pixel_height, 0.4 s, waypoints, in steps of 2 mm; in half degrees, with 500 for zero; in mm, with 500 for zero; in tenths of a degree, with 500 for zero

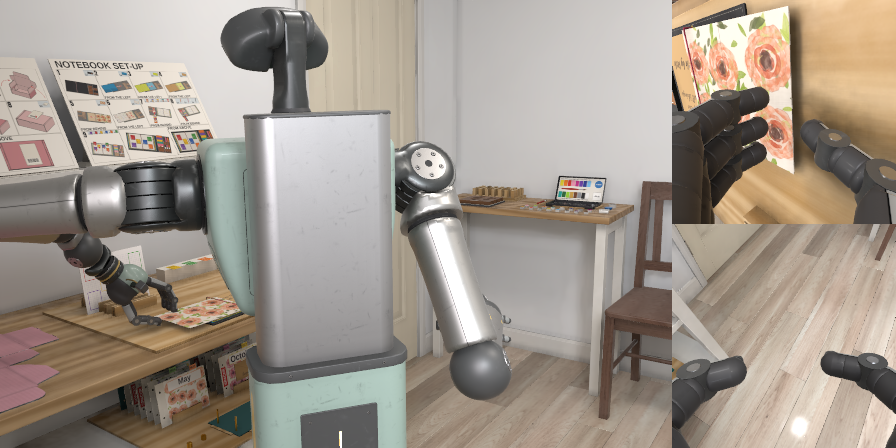R 307 572 1549, 11 53 84, 99 0 -13, 48, tips 0 -34 129, 23 103 129, 0 32 131, -23 100 131. L -411 458 1411, 53 74 42, -56 67 -48, 23, tips 0 21 145, 23 -19 146, 0 -19 146, -23 -20 146. Base. Camera 1300, -1 19 98, 100 3 0

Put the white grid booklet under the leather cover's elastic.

R464329364500500500501t500500500i500500500m500501499r500503497 L164312423508519490499t500500500i500500500m500500500 B500500500
